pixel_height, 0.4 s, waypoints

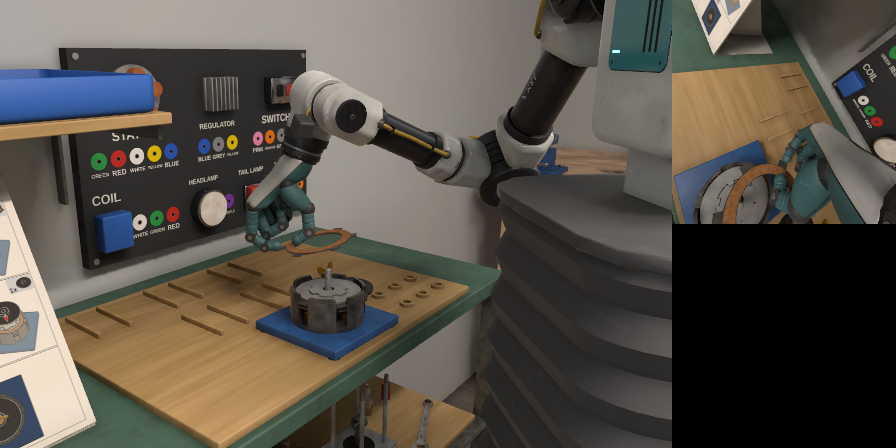R -68 283 853, 28 96 -8, -96 29 7, 8, tips 18 30 108, 19 61 108, 7 44 66, -10 40 59, -20 35 59. Base. Camera 405, 0 27 96, 100 -1 0

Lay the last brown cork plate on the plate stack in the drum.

R297260111499512495492t499505497i501492496m500500500r500500500l501500500 B500500500
